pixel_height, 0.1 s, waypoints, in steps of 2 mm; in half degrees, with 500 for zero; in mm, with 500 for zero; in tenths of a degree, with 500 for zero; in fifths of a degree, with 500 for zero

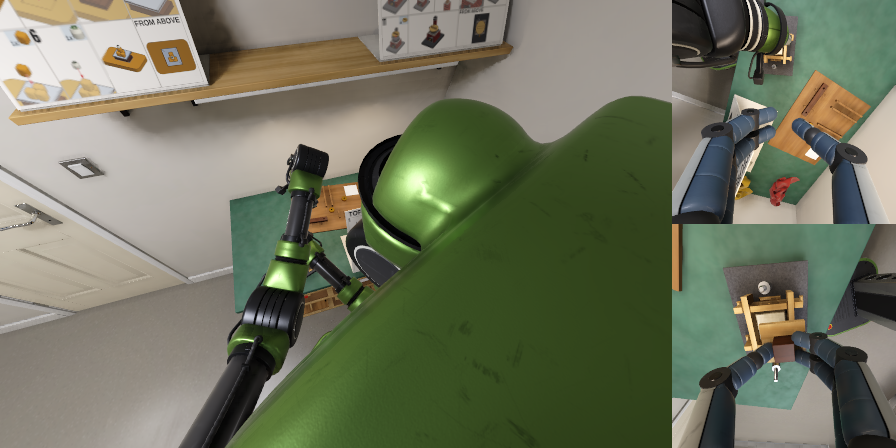R -160 834 362, 0 100 -6, 59 -5 -81, 17, tips 0 -17 145, 12 17 146, -12 17 146. L -101 599 468, 1 100 -1, -56 1 83, 16, tips 0 17 146, 12 -16 146, -12 -16 147. Base. Head -54 57. Camera 1801, 0 84 54, 100 0 0

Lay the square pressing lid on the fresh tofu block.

R295257473507501500485t500509497i500491497m500491497 L305201601500500500501t500499500i500500500m500500500 B500500500 E502500
